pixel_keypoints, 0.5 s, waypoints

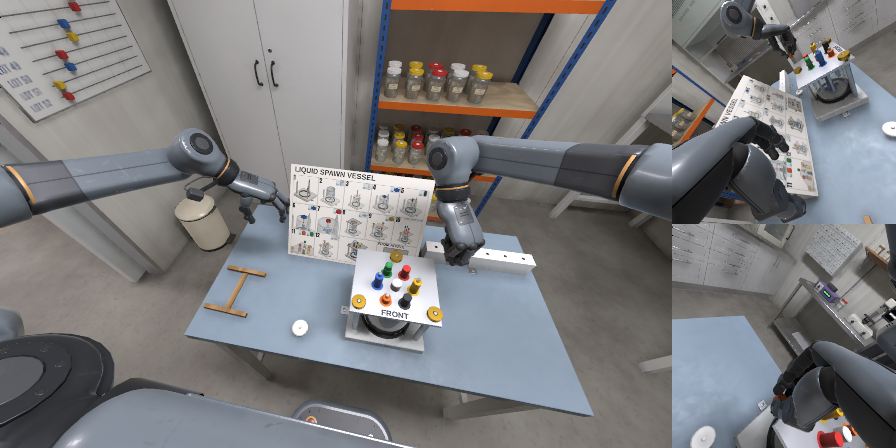R 269 68 545, 0 67 74, 27 72 -64, 6, tips 17 32 123, 24 54 124, 6 55 125, -13 41 57. L -182 -18 621, 0 67 74, -99 12 -11, 62, tips 17 -7 124, 27 -86 125, 6 -86 125, -13 -40 66. Base. Head 10 48. Camera 672, 0 -67 -74

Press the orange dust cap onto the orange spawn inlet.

R613475264590538303591549306t502519493i499491496m500489495r500500500 L419433500414491499448486501t500500500i500500500m500500500r500500499 B500500500
